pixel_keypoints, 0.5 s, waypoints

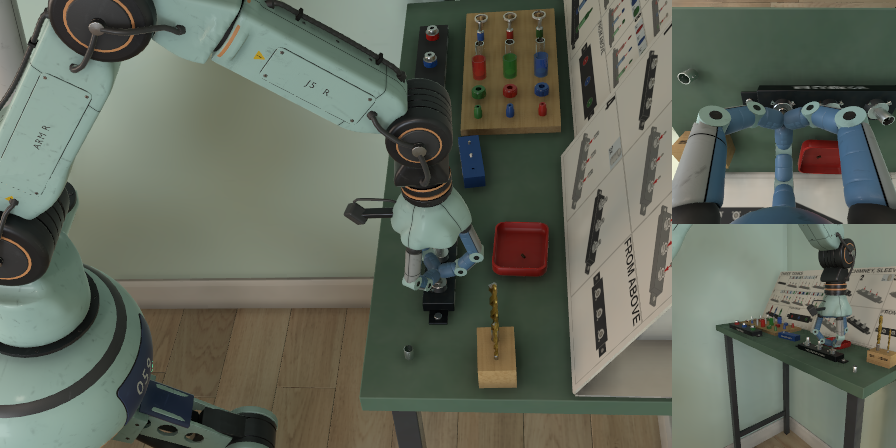R 130 65 1221, 16 69 70, 59 -64 50, 1, tips 0 -9 132, 7 4 132, -7 4 132. Camera 958, -15 -70 -70

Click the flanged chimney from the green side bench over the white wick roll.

R593479502597583502604571501t500509493i489492490m511493491
